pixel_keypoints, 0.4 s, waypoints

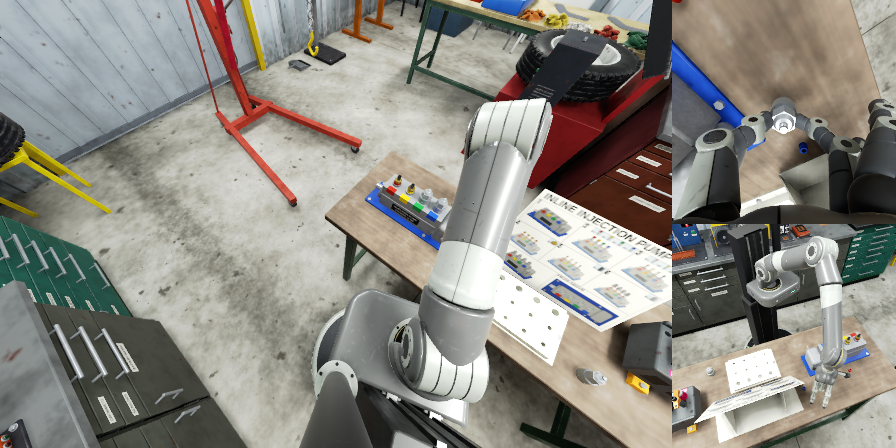R 524 -57 912, 0 48 87, 98 -17 10, 24, tips 0 -25 175, 30 113 166, 0 22 177, -30 111 168. Base. Camera 820, 0 -49 -87

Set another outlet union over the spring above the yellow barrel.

R645448491625477492632474491t500526489i500487508m500461480r500496503 B500500500
